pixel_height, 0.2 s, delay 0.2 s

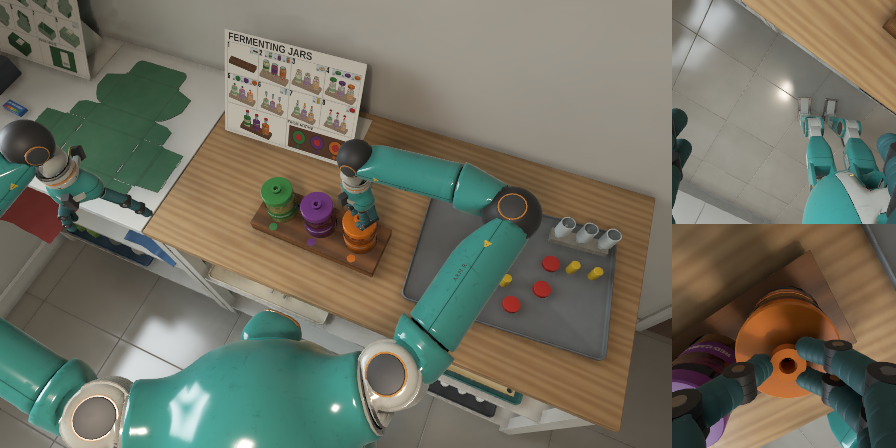R -9 934 499, 0 100 0, 59 -1 -81, 14, tips 0 -16 145, 12 16 147, -12 15 146. L -504 747 416, 0 100 0, 99 0 12, 126, tips 0 75 145, 12 -74 147, -12 -74 147. Base. Camera 1088, -6 89 46, 100 7 0

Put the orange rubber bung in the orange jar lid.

R357216151500500500486t500505498i500495498m500496499 L107215341 B500500500
